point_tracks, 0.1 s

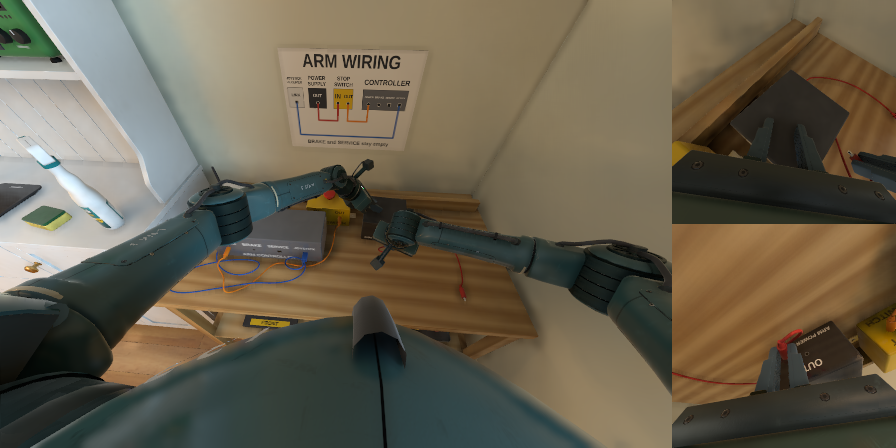R 163 63 667, 9 26 96, -89 -41 20, 12. L 129 -61 732, 66 29 69, 35 70 -62, 30. Base. Camera 612, 0 -67 -75
0: (396.4, 235.9, 0.552)
1: (394.6, 246.4, 0.664)
2: (384.6, 241.9, 0.671)
10: (352.3, 190.1, 0.649)
11: (378.2, 209.5, 0.717)
12: (371.2, 199.5, 0.748)
base: (0.000, 0.000, 0.000)

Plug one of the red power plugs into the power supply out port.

0: (392.3, 236.2, 0.555)
1: (389.5, 242.9, 0.670)
2: (382.9, 241.1, 0.673)
10: (352.3, 191.7, 0.653)
11: (377.6, 211.0, 0.722)
12: (370.7, 201.0, 0.753)
